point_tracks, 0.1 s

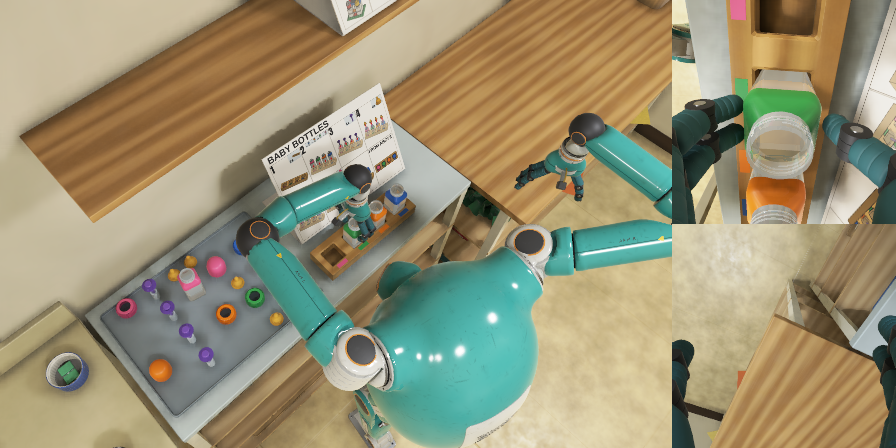R 536 -88 1407, -1 49 87, -95 -27 13, 126, tips 0 -75 146, 12 74 147, -12 74 147. L 50 8 1555, 0 50 87, -69 -63 36, 56, tips 0 37 145, 12 -36 146, -12 -36 147. Base. Camera 1453, 2 -49 -87
0: (565.8, 159.9, 1.302)
1: (577.3, 195.5, 1.397)
2: (518.9, 180.5, 1.416)
3: (0.000, -0.075, 0.146)
4: (0.012, 0.074, 0.147)
5: (-0.012, 0.074, 0.147)
10: (354.5, 203.0, 1.451)
11: (343.7, 217.4, 1.569)
12: (362.8, 234.5, 1.541)
13: (0.000, 0.037, 0.145)
14: (0.012, -0.036, 0.146)
15: (-0.012, -0.036, 0.147)
base: (0.000, 0.000, 0.000)

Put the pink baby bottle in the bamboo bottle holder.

0: (565.6, 159.9, 1.302)
1: (577.2, 195.5, 1.397)
2: (518.8, 180.5, 1.417)
10: (354.8, 200.3, 1.440)
11: (343.7, 214.9, 1.557)
12: (363.2, 232.4, 1.530)
13: (0.000, 0.038, 0.145)
14: (0.012, -0.037, 0.147)
15: (-0.012, -0.037, 0.147)
